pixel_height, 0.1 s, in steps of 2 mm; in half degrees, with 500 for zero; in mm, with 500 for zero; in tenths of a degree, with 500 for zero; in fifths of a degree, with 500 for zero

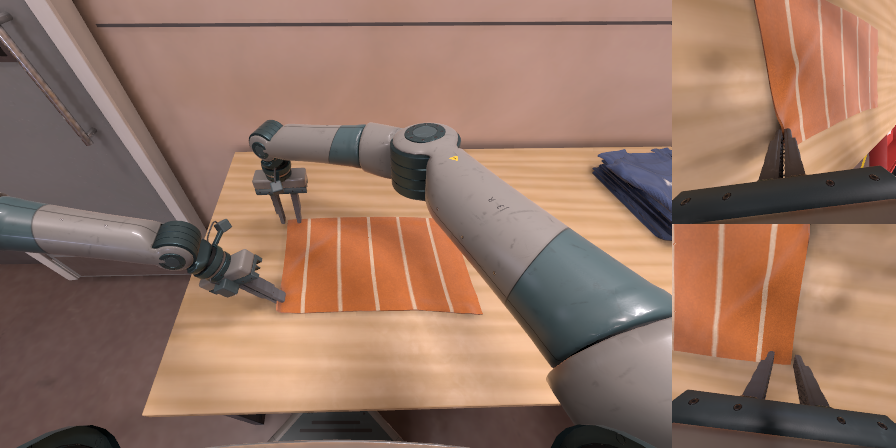R -130 602 522, 5 100 0, -100 5 -1, 36. L -137 611 281, 56 83 1, 83 -56 1, 3. Base. Head 0 50. Camera 1433, 0 77 64, 100 0 0

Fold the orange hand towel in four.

R291220409500500500500 L277296411500500500503 B500500500
